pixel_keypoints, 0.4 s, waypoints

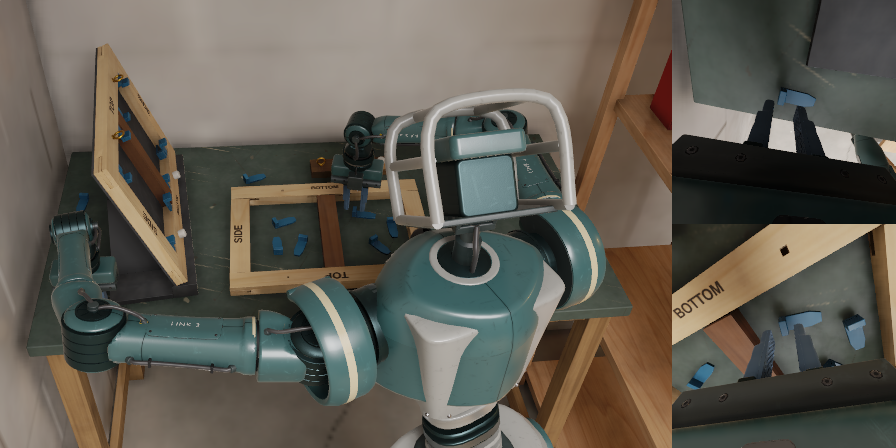R 43 -45 1710, -4 74 67, 99 13 -8, 26. L -462 164 1426, -4 73 68, 99 -5 11, 26. Base. Camera 1149, 4 -74 -67

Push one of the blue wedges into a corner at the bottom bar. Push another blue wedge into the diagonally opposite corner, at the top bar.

R521407500 L248569508271633507248634507 B500500500
